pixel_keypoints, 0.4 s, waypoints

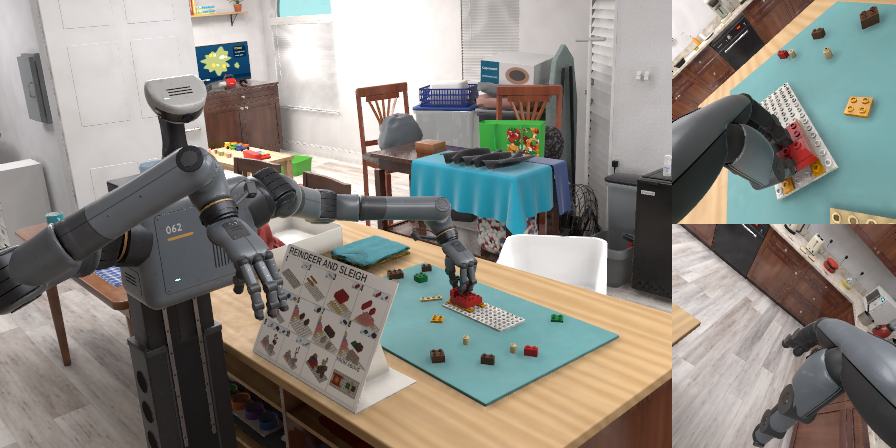R -131 120 1165, 8 95 30, 63 19 -76, 96, tips 17 -13 122, 29 106 123, 6 107 125, -18 107 121. L 352 183 1998, 7 96 26, -57 -18 80, 10, tips 16 -33 123, 25 -59 125, 6 -60 123, -14 -43 56. Base. Camera 862, -8 -95 -30

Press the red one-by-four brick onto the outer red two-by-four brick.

R413504501 L621533501620592498625595501t505472489i499516494m500511495r500500500 B500500500
